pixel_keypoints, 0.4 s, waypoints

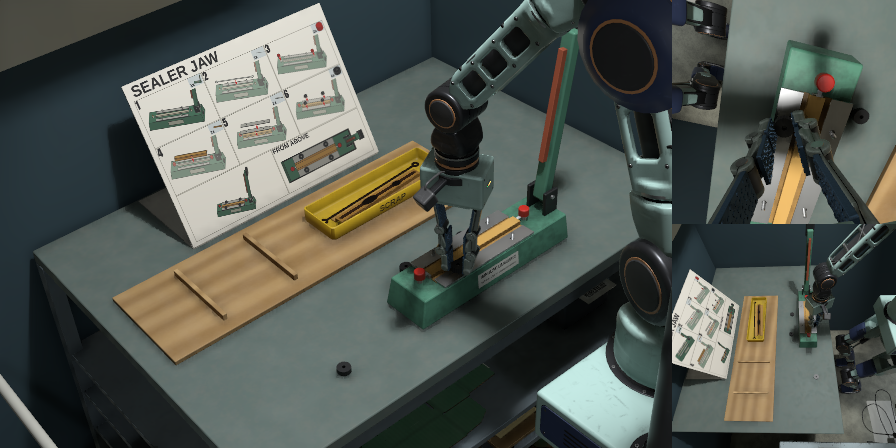R 188 52 1638, 8 78 62, -92 -19 35, 20. Base. Camera 1151, -8 -79 -61

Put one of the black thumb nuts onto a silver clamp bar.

R620456500622558497616540503 B500500500
